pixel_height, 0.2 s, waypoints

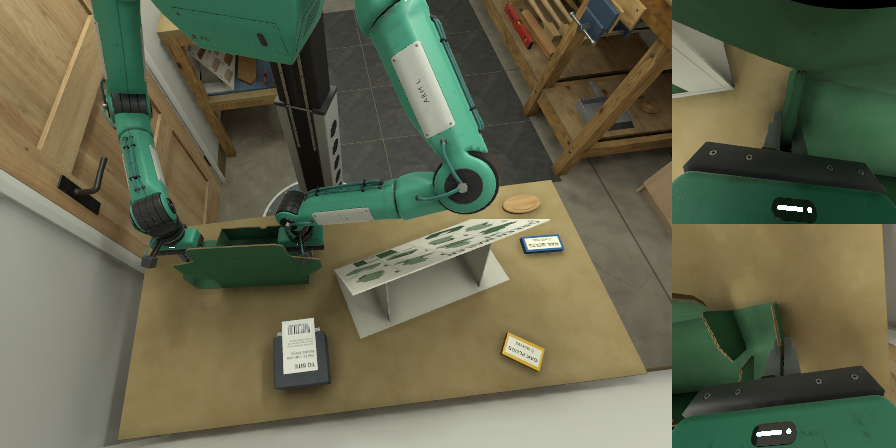R -440 835 328, 4 98 -20, -100 4 -3, 2. L -133 856 341, 0 99 -17, -100 0 -3, 9. Base. Camera 876, -5 89 46, 100 6 0

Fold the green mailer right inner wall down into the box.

R192261044500500501498 L307258013500500500491 B500500500
